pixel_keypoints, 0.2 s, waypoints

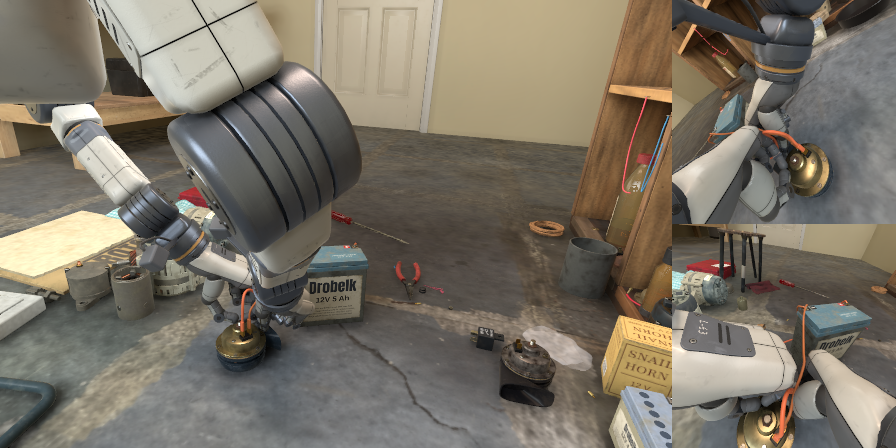R -122 163 650, -47 74 47, 47 -24 85, 0, tips 9 52 120, 18 46 123, 6 45 63, -10 43 56, -22 41 51. L -152 157 641, 2 92 38, -97 10 -21, 0, tips 18 -38 107, 19 -53 109, 6 -45 64, -10 -43 57, -22 -41 52. Camera 441, 4 -93 -37

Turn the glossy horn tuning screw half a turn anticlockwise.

R456582500421662498429654498t508511496i502487493m500500500r500500500l500500500 L394546502396647501409644501t503478484i506523481m500500499r500500501l500499499
